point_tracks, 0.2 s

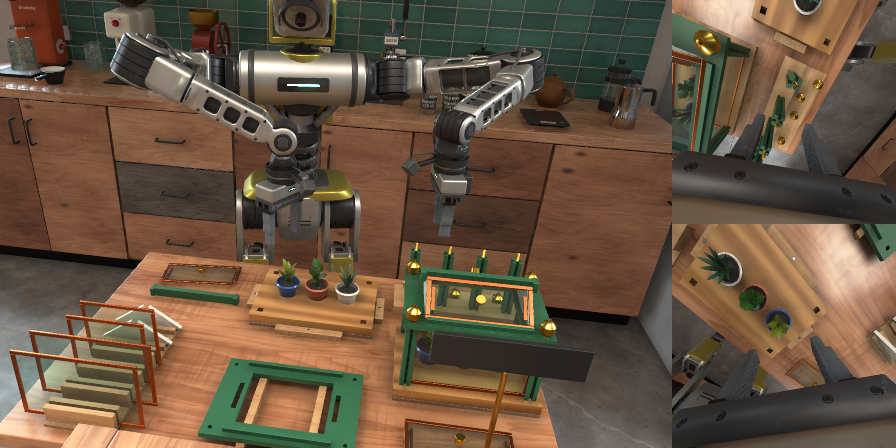R -112 18 1166, -4 89 45, -61 33 -72, 66. L 218 1 1146, -4 89 46, -3 -46 89, 48. Base. Camera 735, 5 -89 -46
0: (281.8, 178.6, 1.112)
1: (295.5, 224.7, 1.197)
2: (267.5, 238.9, 1.135)
10: (448.2, 169.2, 1.091)
11: (437.5, 215.9, 1.176)
12: (444.0, 231.1, 1.116)
base: (0.000, 0.000, 0.000)

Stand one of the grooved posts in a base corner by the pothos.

0: (265.5, 164.1, 1.086)
1: (280.7, 211.8, 1.172)
2: (251.5, 226.0, 1.110)
10: (431.1, 175.2, 1.101)
11: (423.1, 221.4, 1.186)
12: (424.7, 236.4, 1.125)
